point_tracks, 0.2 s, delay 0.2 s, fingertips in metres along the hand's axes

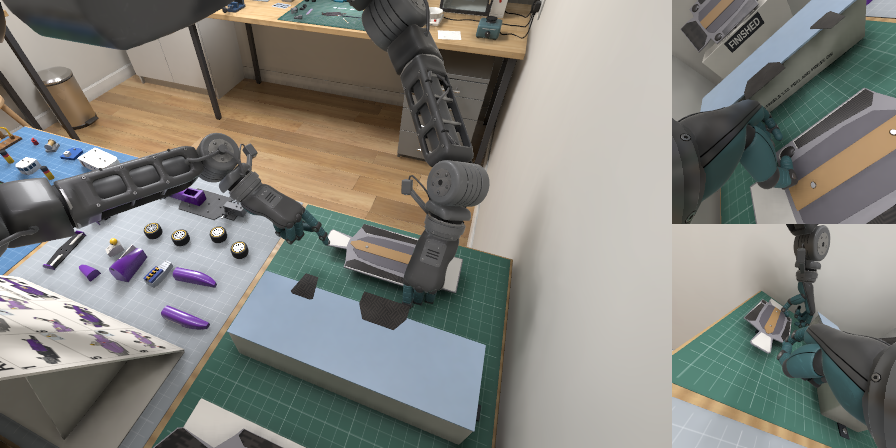R -81 31 743, 19 72 67, 87 18 -45, 0, tips 33 78 95, 29 110 121, 6 40 64, -10 38 58. L 151 125 687, 8 59 80, 43 -75 51, 17, tips 17 -25 107, 17 -69 108, 7 -44 74, -10 -40 66. Base. Camera 1470, -2 -67 -74
0: (278.0, 193.0, 0.663)
1: (291.4, 237.3, 0.748)
2: (299.4, 239.3, 0.739)
3 thumb: (0.033, 0.078, 0.095)
4 index: (0.029, 0.110, 0.121)
5 middle: (0.006, 0.040, 0.064)
6 ring: (-0.010, 0.038, 0.058)
10: (421.8, 255.9, 0.591)
11: (417.8, 280.6, 0.696)
12: (411.5, 296.8, 0.678)
13 thumb: (0.017, -0.025, 0.107)
14 index: (0.017, -0.069, 0.108)
15 middle: (0.007, -0.044, 0.074)
16 ring: (-0.010, -0.040, 0.066)
base: (0.000, 0.000, 0.000)

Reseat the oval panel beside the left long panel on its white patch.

3 thumb: (0.033, 0.078, 0.094)
10: (421.6, 254.7, 0.590)
11: (417.6, 279.4, 0.696)
12: (411.4, 295.6, 0.677)
13 thumb: (0.017, -0.024, 0.107)
15 middle: (0.007, -0.044, 0.073)
